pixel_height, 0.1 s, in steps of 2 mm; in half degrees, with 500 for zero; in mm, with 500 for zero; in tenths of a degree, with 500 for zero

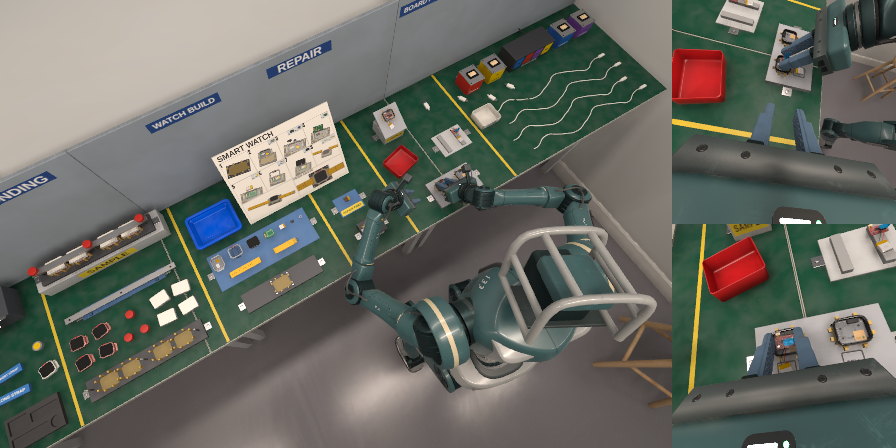R 375 1269 618, -37 71 60, 86 1 52, 28. L 247 1205 535, 63 68 37, 50 0 -86, 28. Base. Camera 2159, -2 94 34, 100 2 0

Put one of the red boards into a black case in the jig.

R443182445500499500504 L413196477
